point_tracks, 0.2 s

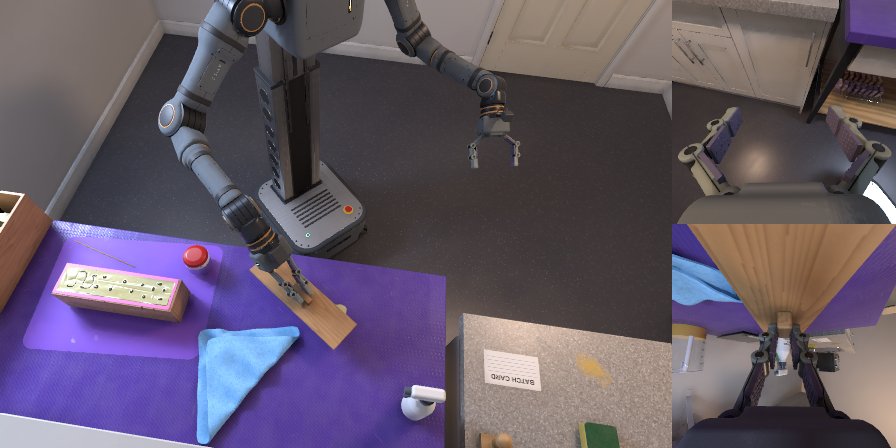R -82 157 975, 51 78 36, 67 -63 40, 15. L 456 -161 1210, 6 100 4, -99 6 -10, 106. Camera 1011, 3 -51 -86
0: (270.2, 251.6, 0.932)
1: (294.2, 296.0, 0.968)
2: (304.9, 285.6, 0.982)
10: (491.9, 124.7, 1.206)
11: (472.6, 167.9, 1.204)
12: (514.5, 165.8, 1.217)

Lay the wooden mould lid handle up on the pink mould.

0: (263.6, 252.6, 0.913)
1: (283.3, 300.3, 0.946)
2: (290.9, 295.6, 0.952)
10: (491.8, 124.7, 1.206)
11: (472.6, 167.8, 1.204)
12: (514.5, 165.7, 1.217)
